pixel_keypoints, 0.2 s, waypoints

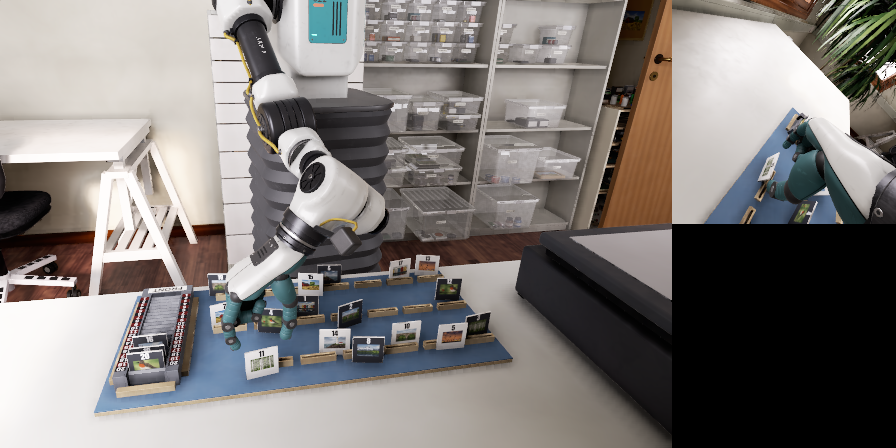R -103 153 607, -2 92 39, -93 12 -34, 35, tips 15 12 125, 15 81 125, 6 44 74, -10 40 66, -22 39 60. Base. Camera 460, 2 -92 -39

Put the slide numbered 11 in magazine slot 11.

R420565511444672511402687509t500500500i500500500m500500500r500500500l500500500 B500500500
